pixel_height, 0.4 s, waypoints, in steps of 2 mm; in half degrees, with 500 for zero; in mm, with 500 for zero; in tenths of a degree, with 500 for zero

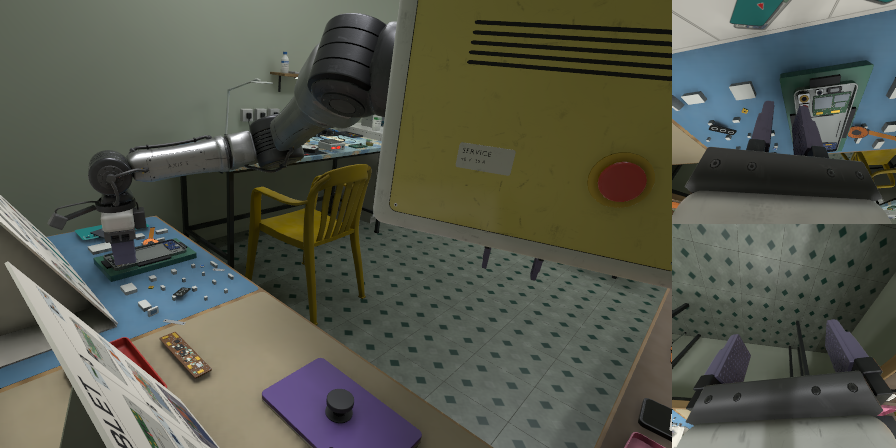R 434 401 843, 0 100 0, 92 0 -40, 94. L -400 404 765, 4 100 3, -43 -1 90, 26. Base. Camera 1310, 3 37 93, 100 -9 0

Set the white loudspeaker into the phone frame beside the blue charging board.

R508266454 L137267456501559491500 B500500500
